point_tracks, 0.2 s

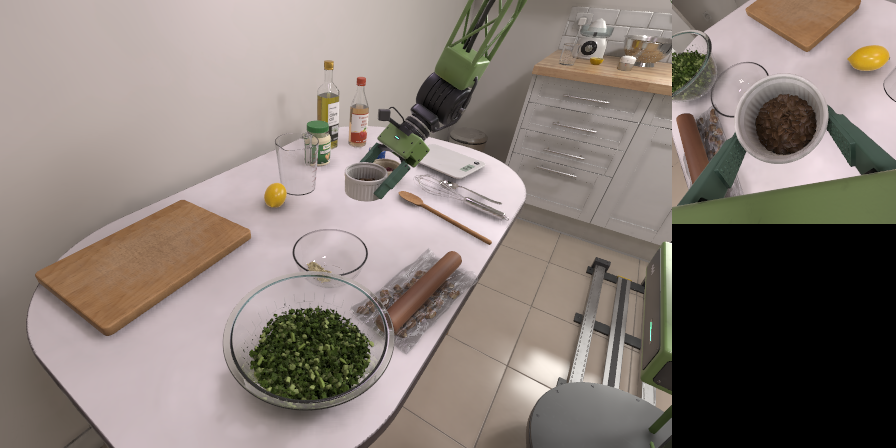R 72 -93 845, -66 74 13, -43 -52 74, 91. Base. Camera 545, 3 -82 -57
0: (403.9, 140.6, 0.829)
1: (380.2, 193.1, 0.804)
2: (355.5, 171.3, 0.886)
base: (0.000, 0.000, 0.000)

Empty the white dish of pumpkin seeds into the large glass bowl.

0: (401.7, 138.0, 0.808)
1: (375.9, 190.7, 0.786)
2: (353.1, 170.4, 0.861)
